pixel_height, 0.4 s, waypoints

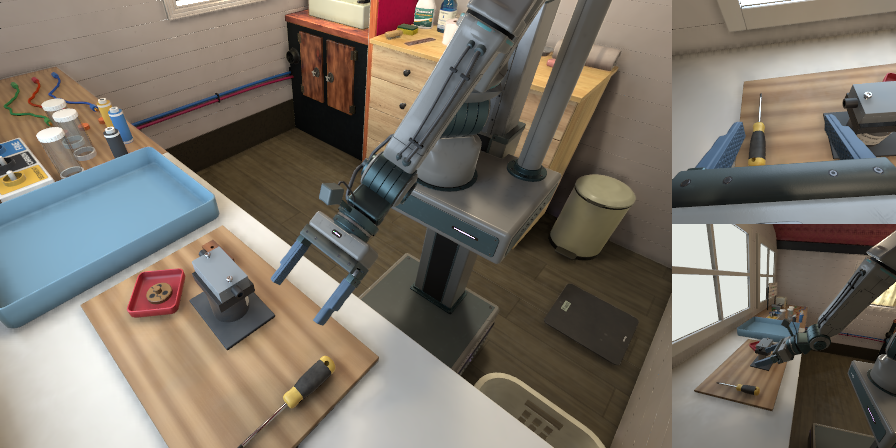R -55 461 349, -61 55 -58, -69 0 73, 92. Camera 616, 0 67 74, 100 0 0

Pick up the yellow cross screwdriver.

R326342083490498510455
